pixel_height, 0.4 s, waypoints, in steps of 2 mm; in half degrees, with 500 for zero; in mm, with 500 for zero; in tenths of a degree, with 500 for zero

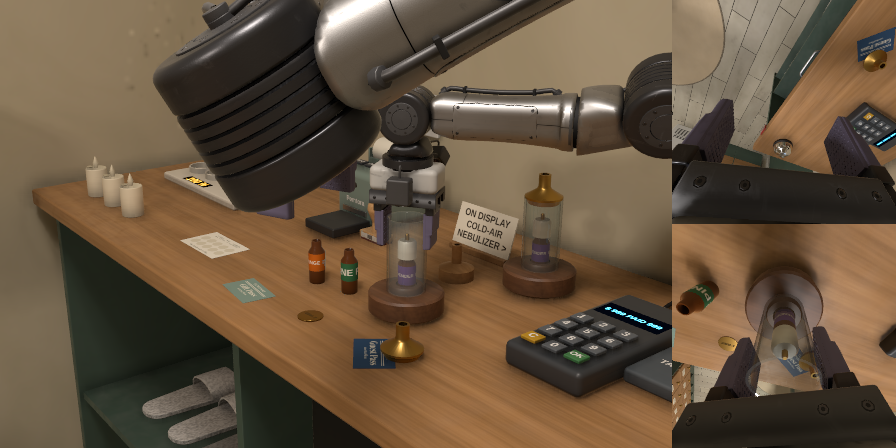R 94 404 1173, 0 100 0, 93 0 -36, 56. L -31 235 820, 0 100 0, 55 0 84, 94. Base. Camera 1420, 0 31 95, 100 1 0

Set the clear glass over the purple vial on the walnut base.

R406235508500500500516 L306189593 B500500500
